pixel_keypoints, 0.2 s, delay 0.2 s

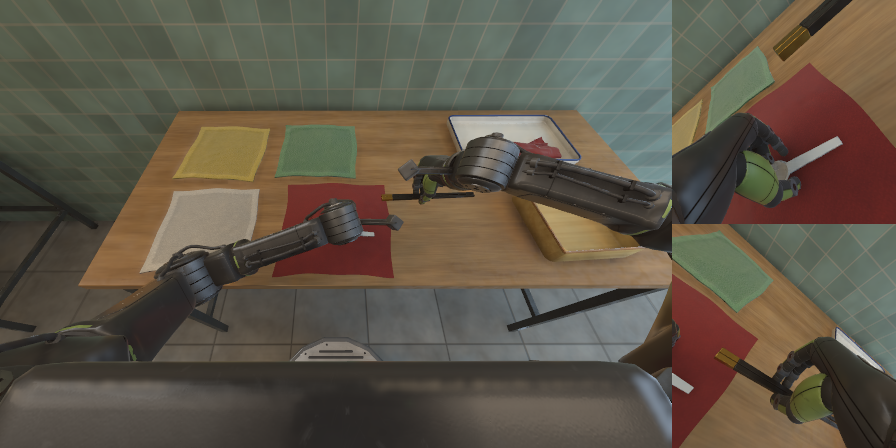R 198 -68 570, 1 53 85, -2 -85 53, 10, tips 15 34 125, 24 59 125, 7 60 125, -10 43 56, -22 41 51. L 29 16 656, 2 54 84, -1 84 -54, 18, tips 15 -24 125, 15 -70 125, 7 -44 74, -10 -41 66, -21 -39 59. Base. Head 0 57. Camera 585, 0 -54 -84

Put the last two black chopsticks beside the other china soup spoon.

R601396500585460505583450495t502515495i499492497m499494497r500500500l501499500 L512457462511508471510494465t500500500i500500500m500500500r500500500l500500500 B500500500
